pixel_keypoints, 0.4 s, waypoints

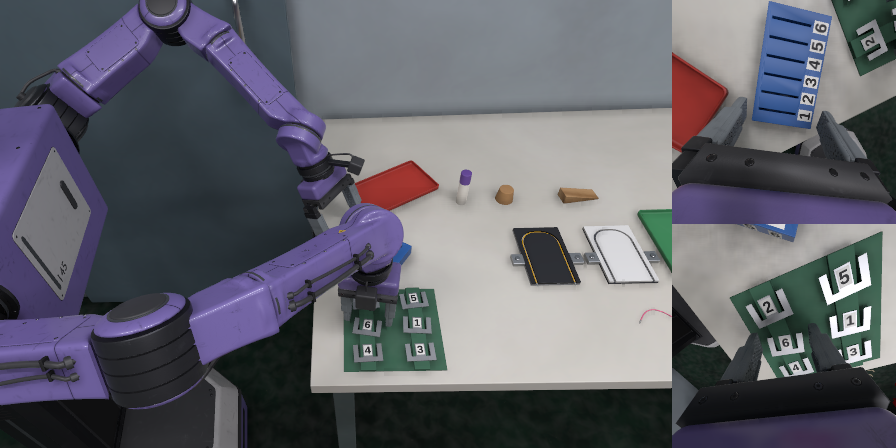R 57 156 843, 4 69 72, 98 11 -15, 62. L 13 1 976, 37 79 48, -58 60 -54, 94. Camera 746, -4 -69 -72

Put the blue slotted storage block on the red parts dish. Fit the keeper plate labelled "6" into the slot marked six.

R532575511508633510555642510 L485435508491537506524483509
